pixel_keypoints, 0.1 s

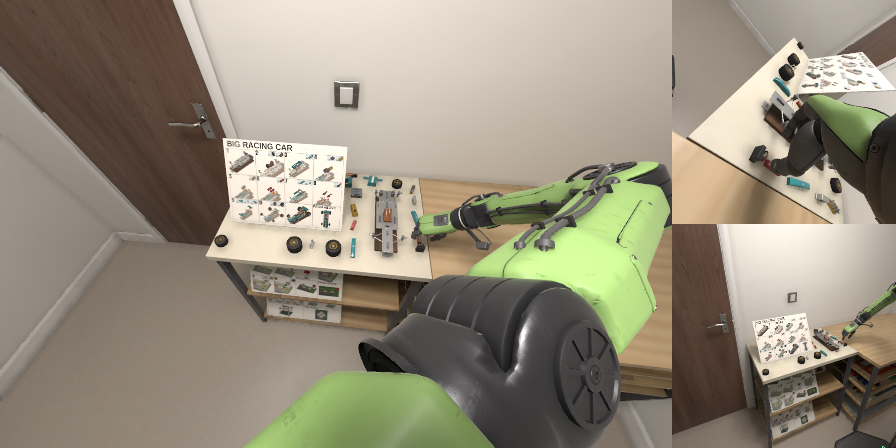R 288 46 814, 3 38 92, -99 -11 8, 26, tips 14 18 124, 15 75 126, 7 43 74, -10 40 66. Base. Head -38 52. Camera 746, 0 -61 -79

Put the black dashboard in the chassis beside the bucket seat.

R600501500592522500581521499t500500500i500499500m500500500r500500500
